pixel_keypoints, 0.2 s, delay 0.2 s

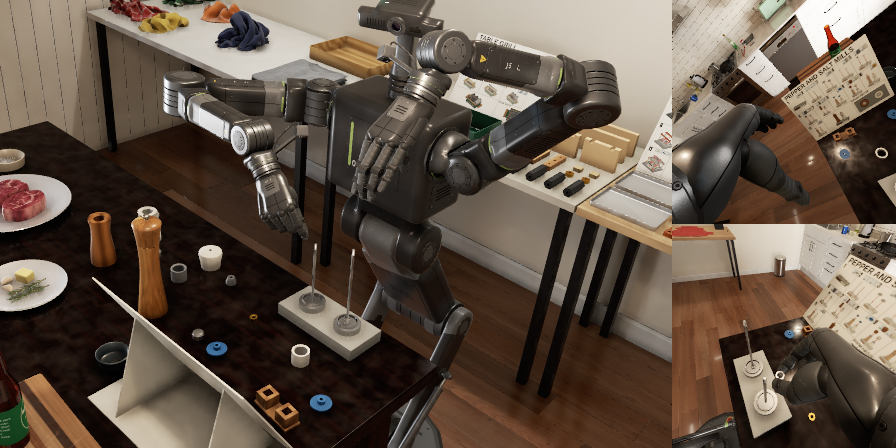R -68 15 1558, 44 75 50, 6 53 -85, 1, tips 15 35 124, 16 57 126, 6 45 63, -10 43 56, -22 42 51. L 76 -77 1222, -7 85 52, 68 -34 65, 96, tips 15 12 123, 21 -106 124, 4 -106 125, -13 -107 122, -28 -104 102. Base. Camera 1056, 7 -85 -52

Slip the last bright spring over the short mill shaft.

R440447502467510501468515504t502511497i502489496m500500500r500500500l501499500 L553327500 B500500500
